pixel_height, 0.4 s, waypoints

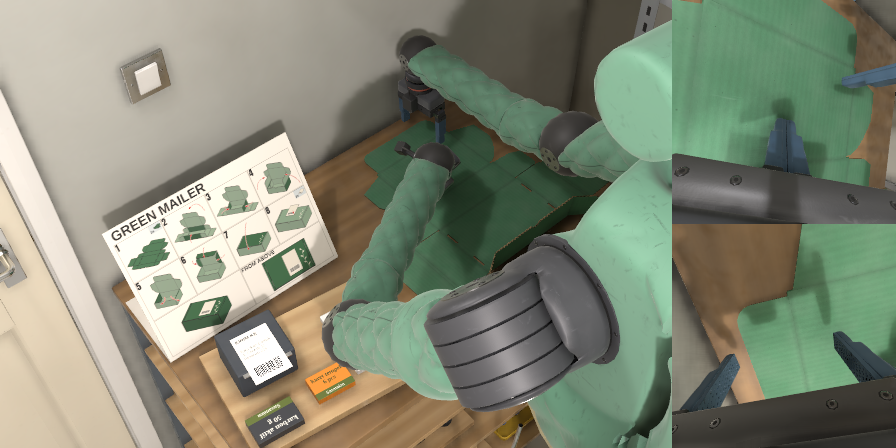R 107 1476 1579, 4 100 -5, 63 -6 -78, 110. L 129 1497 1432, 8 81 58, 76 -43 49, 0. Base. Camera 1515, -5 75 66, 100 7 0

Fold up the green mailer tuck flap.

R421135012 L434181002498500500505 B500500500
